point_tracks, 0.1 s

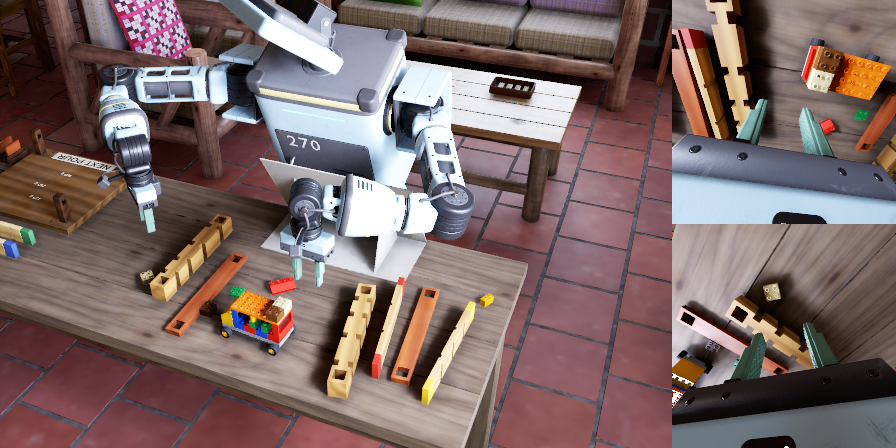R -479 -7 1867, 0 81 59, -47 -52 72, 50. L -62 118 1651, 1 82 58, -89 -26 38, 43. Base. Camera 1244, -2 -81 -58
0: (138.6, 180.4, 1.797)
1: (150.1, 227.5, 1.842)
2: (142.3, 213.4, 1.892)
10: (305.8, 232.5, 1.582)
11: (295.3, 271.7, 1.663)
12: (319.7, 279.7, 1.639)
base: (0.000, 0.000, 0.000)

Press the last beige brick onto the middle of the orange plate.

0: (137.9, 201.8, 1.818)
1: (149.2, 247.9, 1.863)
2: (141.5, 233.5, 1.913)
10: (328.1, 221.5, 1.568)
11: (316.6, 261.4, 1.650)
12: (341.5, 269.2, 1.627)
